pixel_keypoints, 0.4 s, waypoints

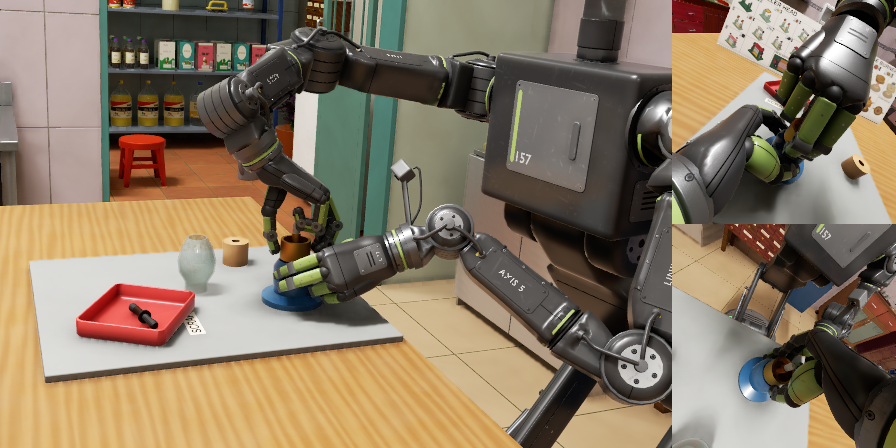R -56 29 1155, -7 96 28, 97 -1 26, 46, tips 15 16 124, 24 77 125, 7 78 125, -10 41 65, -22 39 59. L -52 71 1163, -72 28 64, 61 -19 77, 52, tips 15 -14 124, 23 -81 125, 6 -79 125, -10 -43 56, -22 -42 51. Base. Camera 459, 7 -96 -29

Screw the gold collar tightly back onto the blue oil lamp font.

R466406499449537484471522515t500500500i499500500m500501500r500500500l500500500 L524541498475567494449580503t504461488i499520497m499518495r500501500l501500500 B500500500
